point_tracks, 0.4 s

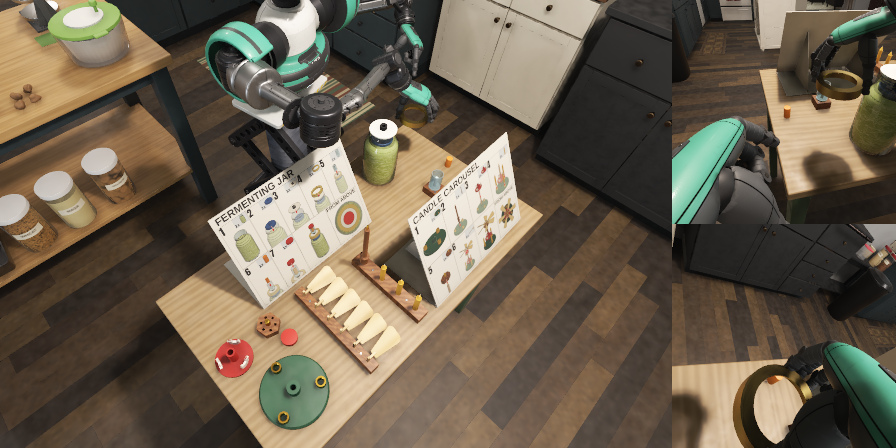R 244 -342 1270, 1 57 82, 100 -5 2, 84, tips 14 -3 125, 21 96 125, 4 96 125, -13 91 121, -28 91 108. L 225 -543 1406, -38 85 38, -75 -52 42, 72, tips 15 12 123, 15 -106 124, 6 -44 74, -10 -40 66, -21 -39 59. Base. Camera 1040, -1 -57 -82
0: (419.2, 80.6, 1.172)
1: (396.4, 114.3, 1.269)
2: (429.7, 112.9, 1.271)
3: (0.014, -0.003, 0.125)
4: (0.021, 0.096, 0.125)
5: (0.004, 0.096, 0.125)
6: (-0.013, 0.091, 0.121)
7: (-0.028, 0.091, 0.108)
10: (415.6, 30.5, 1.361)
11: (389.3, 61.3, 1.425)
12: (410.8, 70.8, 1.387)
13: (0.015, 0.012, 0.123)
14: (0.015, -0.106, 0.124)
15: (0.006, -0.044, 0.074)
16: (-0.010, -0.040, 0.066)
17: (-0.021, -0.039, 0.059)
base: (0.000, 0.000, 0.000)

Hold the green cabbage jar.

0: (404.8, 69.0, 1.087)
1: (384.9, 108.6, 1.177)
2: (413.1, 102.1, 1.193)
3: (0.016, 0.033, 0.126)
4: (0.020, 0.070, 0.125)
5: (0.004, 0.083, 0.124)
6: (-0.013, 0.090, 0.121)
7: (-0.028, 0.092, 0.108)
10: (414.0, 65.0, 1.371)
11: (384.8, 91.2, 1.389)
12: (408.0, 100.6, 1.355)
16: (-0.010, -0.040, 0.065)
